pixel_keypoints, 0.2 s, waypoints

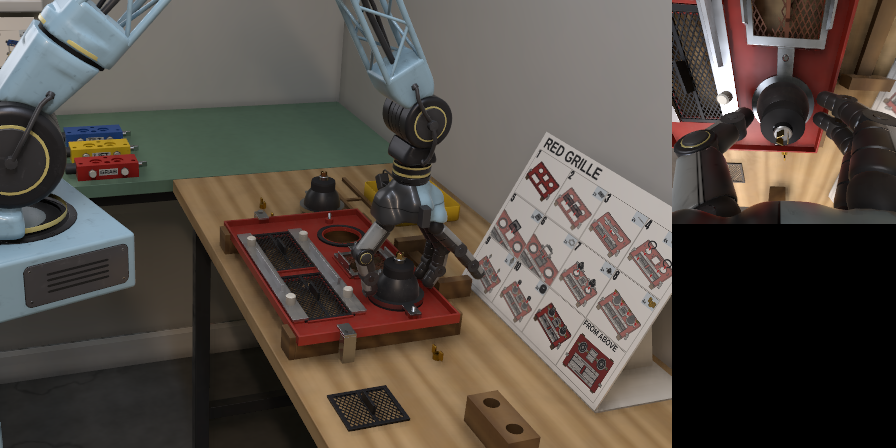R 105 90 1507, -6 91 41, 93 -10 35, 82, tips 0 -54 176, 30 51 178, 0 51 178, -30 125 157. Camera 728, 6 -91 -41

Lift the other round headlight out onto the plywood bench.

R570480500536586501589575499t500503500i500496500m500496500r500500500
